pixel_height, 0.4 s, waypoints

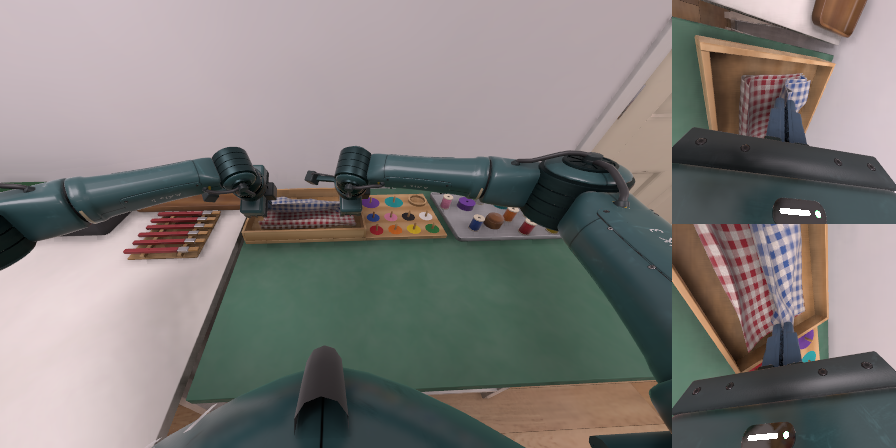R 30 361 491, -1 81 59, -4 -59 81, 2. L -186 360 485, -3 81 59, -3 -59 81, 2. Base. Camera 437, 0 66 75, 100 0 0

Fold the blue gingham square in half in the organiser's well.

R347210064502500500498 L265211065501500500503
